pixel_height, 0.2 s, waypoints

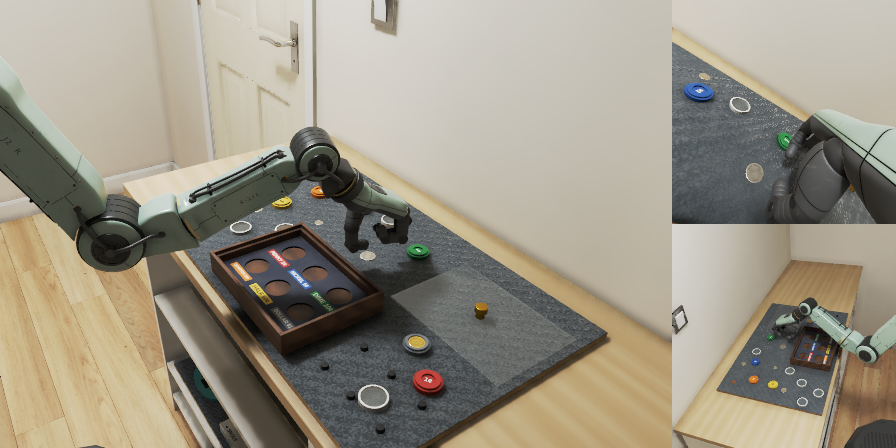R 86 622 930, 4 100 2, 92 -5 38, 20, tips 22 29 128, 23 84 131, 8 52 90, -13 49 80. Base. Camera 674, 1 52 85, 100 -1 0

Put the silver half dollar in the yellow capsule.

R370246038500500500501t500500500i500500500m500500500r500500500 B500500500
